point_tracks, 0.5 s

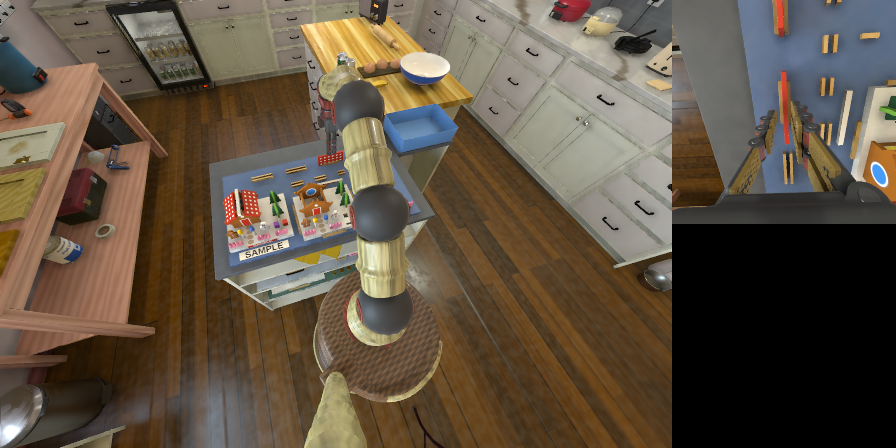R -26 -353 1042, 0 50 87, 30 83 -48, 22. Base. Camera 836, 0 -50 -87
0: (328.6, 124.5, 0.938)
1: (328.1, 144.2, 1.052)
2: (330.6, 150.2, 1.032)
base: (0.000, 0.000, 0.000)

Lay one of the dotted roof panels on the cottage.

0: (328.6, 130.5, 0.961)
1: (328.7, 150.7, 1.069)
2: (329.8, 153.6, 1.060)
